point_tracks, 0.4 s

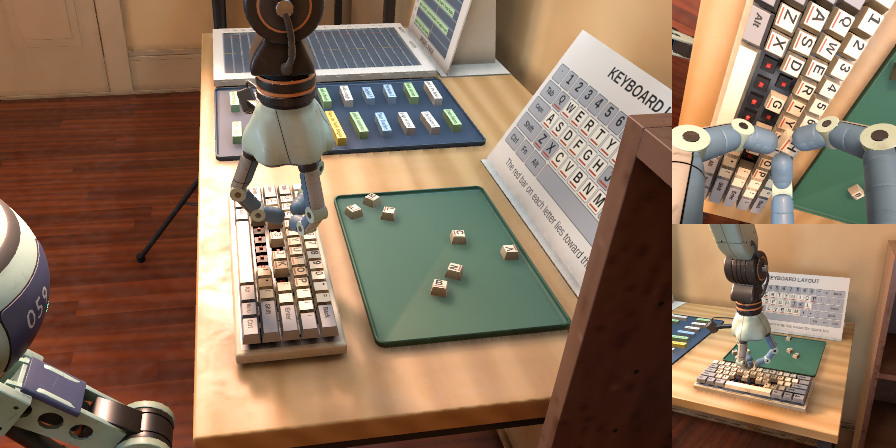R -50 -2 764, -1 83 55, 100 -3 5, 15, tips 0 -14 131, 15 8 132, -14 6 132. Base. Camera 480, 1 -83 -55
0: (286.6, 123.5, 0.698)
1: (274.7, 221.5, 0.763)
2: (305.7, 220.6, 0.765)
3: (0.000, -0.014, 0.131)
4: (0.015, 0.008, 0.132)
5: (-0.014, 0.006, 0.132)
base: (0.000, 0.000, 0.000)

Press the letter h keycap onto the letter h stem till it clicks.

0: (265.4, 147.5, 0.705)
1: (261.1, 243.2, 0.769)
2: (278.8, 241.4, 0.773)
4: (0.011, 0.007, 0.131)
5: (-0.010, 0.006, 0.130)
